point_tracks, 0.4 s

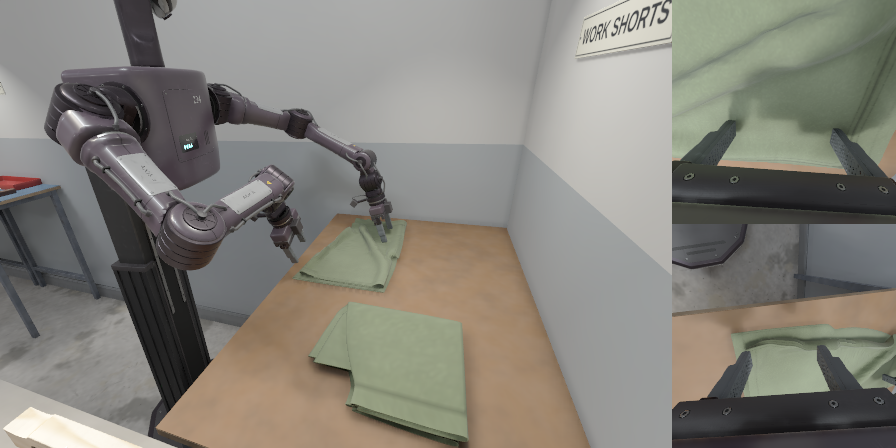R -117 76 968, 29 70 65, 20 -71 67, 75. L 193 32 1187, 33 90 29, 32 -39 86, 110. Base. Camera 538, -4 -91 -40
0: (281.7, 220.3, 0.890)
1: (292.7, 259.8, 0.936)
2: (301.4, 236.4, 1.000)
10: (376.6, 202.3, 1.153)
11: (388.9, 224.5, 1.243)
12: (382.7, 238.8, 1.131)
base: (0.000, 0.000, 0.000)

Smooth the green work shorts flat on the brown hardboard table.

10: (380.1, 202.3, 1.151)
11: (392.1, 224.5, 1.241)
12: (386.2, 238.8, 1.129)
